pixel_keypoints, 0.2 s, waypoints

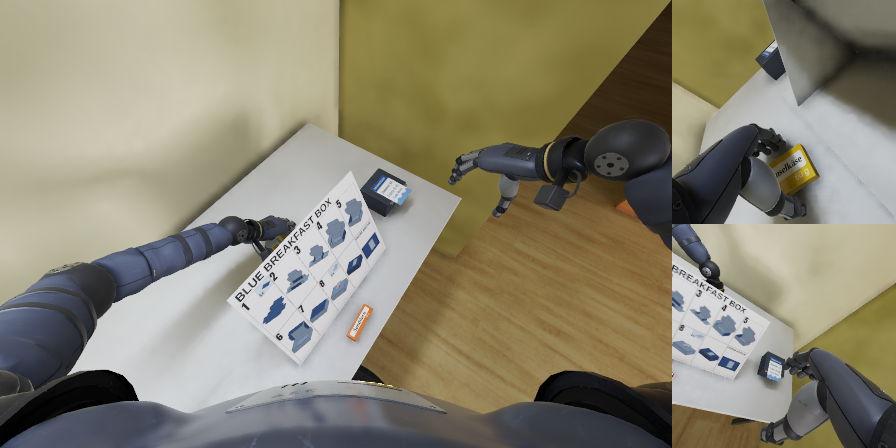R 271 -57 550, 0 48 88, -64 -68 37, 85, tips 15 -3 124, 21 97 126, 4 97 125, -12 98 122, -28 98 106. L -168 63 890, 0 53 85, -69 62 -38, 81, tips 15 2 125, 21 -95 126, 4 -95 125, -12 -95 122, -28 -96 107. Base. Head 0 58. Camera 815, 0 -53 -85

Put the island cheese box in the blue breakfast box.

R671389500662483498616429502t500500500i500500500m500500500r500500500 L440502505435545507457517503t500500500i500500500m500500500r500500500l500499500 B500500500
